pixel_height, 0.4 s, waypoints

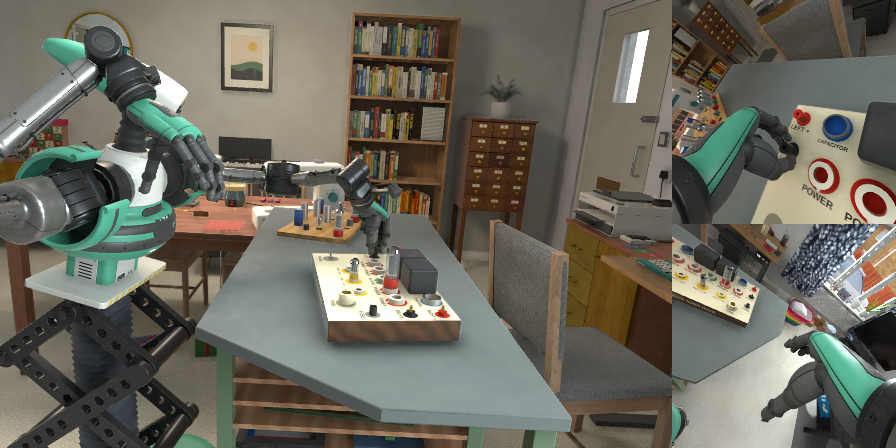R -232 144 753, 1 100 0, 99 -1 -15, 96, tips 15 -12 123, 21 106 124, 4 106 125, -13 107 122, -28 104 102. L 119 360 1215, -1 100 -2, -57 -2 -82, 21, tips 15 -29 124, 23 -65 125, 7 -65 125, -10 -41 64, -22 -39 58. Base. Camera 433, 1 24 97, 100 -5 0

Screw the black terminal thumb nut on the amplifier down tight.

R180188289500500500500 L374246074502420501489t500495500i501506500m500507500r500501502l501500501 B500500500
